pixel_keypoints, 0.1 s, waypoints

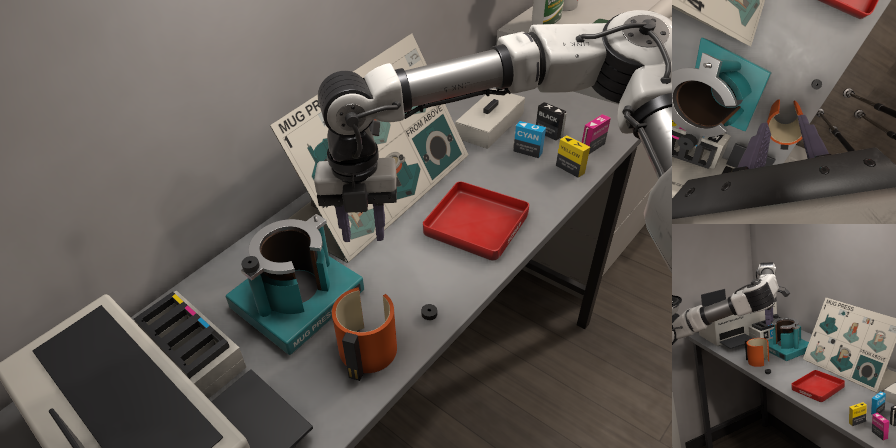R 41 12 893, 13 74 66, 99 -4 -14, 40. Base. Camera 816, -12 -74 -66

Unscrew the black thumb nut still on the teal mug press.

R491427508484516512520523502 B500500500
